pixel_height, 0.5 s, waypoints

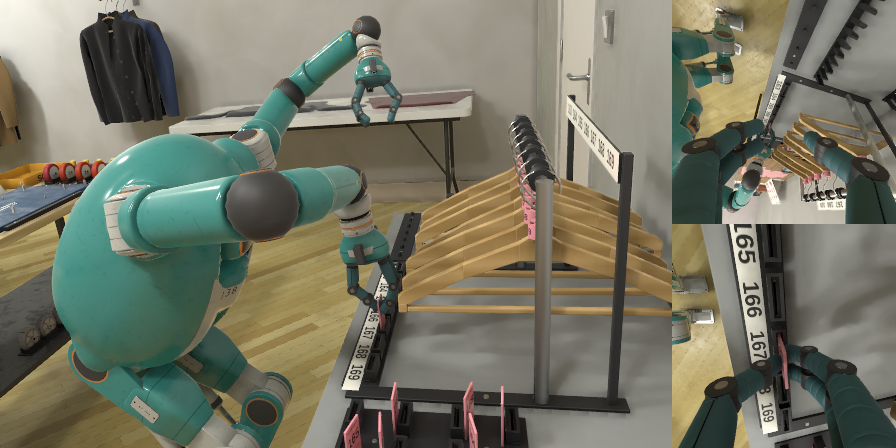R 30 510 984, 18 98 -4, 96 -18 -23, 0, tips 0 -9 145, 12 7 147, -12 7 147. L 77 242 1423, 2 84 -54, 100 1 6, 42, tips 0 30 145, 12 -29 147, -12 -29 146. Base. Camera 547, -3 33 94, 99 10 0

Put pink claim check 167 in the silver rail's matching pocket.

R379303037500499500515t500489500i500511500m500510500 L377117305500500500499t500500500i500501500m500500500 B500500500
